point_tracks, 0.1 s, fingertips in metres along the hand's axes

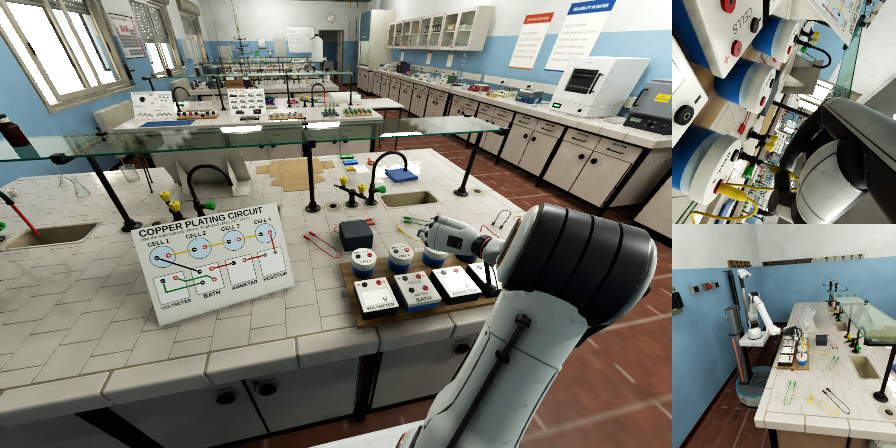R 349 21 875, 15 -29 95, -99 -11 12, 0, tips 25 52 155, 26 78 157, 9 64 89, -14 61 80, -32 60 72. Base. Camera 1599, 0 -81 -59
0: (443.2, 241.0, 0.761)
1: (437.2, 229.2, 0.874)
2: (431.3, 228.6, 0.876)
3 thumb: (0.025, 0.052, 0.155)
4 index: (0.026, 0.078, 0.157)
5 middle: (0.009, 0.064, 0.089)
6 ring: (-0.014, 0.061, 0.080)
7 little: (-0.032, 0.060, 0.072)
base: (0.000, 0.000, 0.000)

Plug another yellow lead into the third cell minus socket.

0: (443.2, 241.5, 0.762)
1: (437.3, 229.7, 0.875)
2: (431.4, 229.1, 0.877)
3 thumb: (0.026, 0.057, 0.153)
4 index: (0.026, 0.074, 0.156)
5 middle: (0.009, 0.063, 0.090)
6 ring: (-0.015, 0.061, 0.080)
7 little: (-0.031, 0.060, 0.072)
